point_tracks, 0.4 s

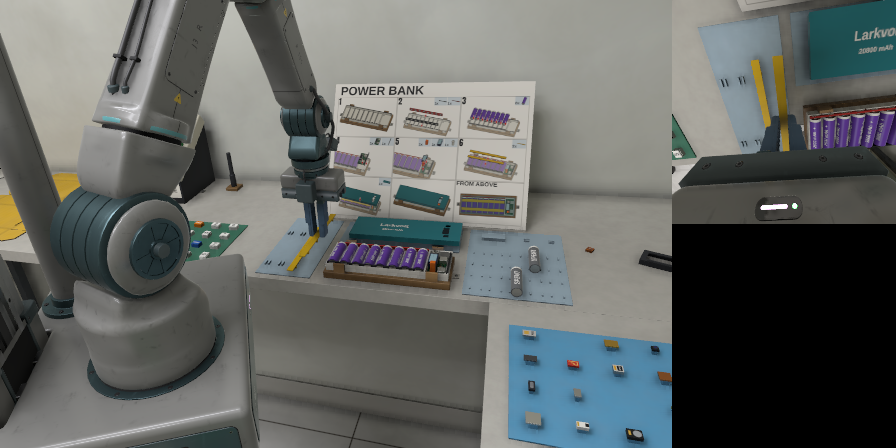R -34 11 976, 8 88 46, 94 8 -33, 11. Base. Camera 501, -8 -89 -46
0: (310.7, 170.7, 0.921)
1: (309.9, 227.8, 0.981)
2: (324.7, 229.1, 0.971)
base: (0.000, 0.000, 0.000)

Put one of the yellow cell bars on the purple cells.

0: (336.2, 168.2, 0.894)
1: (338.5, 226.0, 0.957)
2: (344.6, 229.6, 0.942)
